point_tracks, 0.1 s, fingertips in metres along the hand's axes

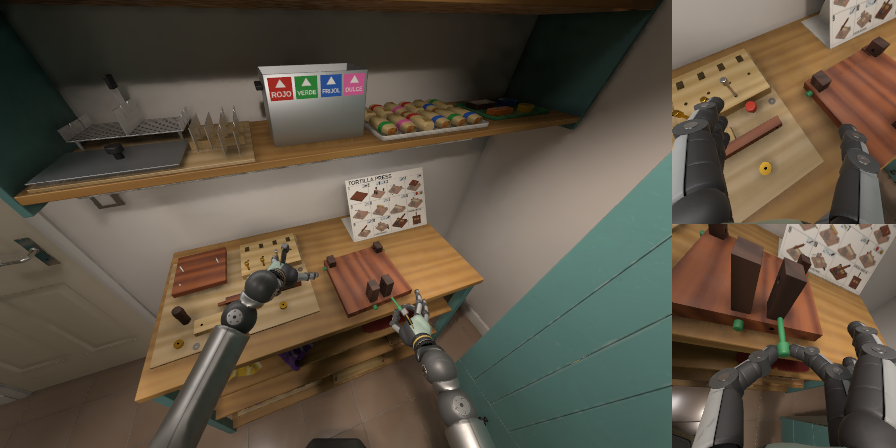R 220 290 753, -9 -20 98, 83 -56 -4, 8, tips 0 -14 144, 23 78 145, 0 12 146, -23 79 145. L -142 155 759, 14 3 99, 96 22 -14, 126, tips 0 75 145, 23 -74 146, 0 -74 147, -23 -74 146. Base. Head 0 41. Camera 797, 0 -75 -66
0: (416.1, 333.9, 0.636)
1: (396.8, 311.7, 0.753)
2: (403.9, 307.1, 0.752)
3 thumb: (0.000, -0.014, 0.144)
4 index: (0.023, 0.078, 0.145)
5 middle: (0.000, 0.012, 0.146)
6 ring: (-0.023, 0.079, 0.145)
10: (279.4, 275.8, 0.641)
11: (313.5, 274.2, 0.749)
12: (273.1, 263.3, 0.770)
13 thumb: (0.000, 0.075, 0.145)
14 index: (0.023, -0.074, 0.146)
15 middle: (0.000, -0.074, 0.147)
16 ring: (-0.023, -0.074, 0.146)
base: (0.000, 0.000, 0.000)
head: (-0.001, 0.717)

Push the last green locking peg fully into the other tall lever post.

0: (413.3, 339.6, 0.659)
1: (396.0, 316.5, 0.777)
2: (400.8, 313.4, 0.776)
3 thumb: (0.000, 0.011, 0.130)
5 middle: (0.000, -0.027, 0.120)
6 ring: (-0.023, 0.080, 0.145)
10: (298.3, 268.3, 0.659)
11: (330.4, 272.2, 0.759)
12: (292.7, 257.0, 0.792)
16 ring: (-0.023, -0.074, 0.147)
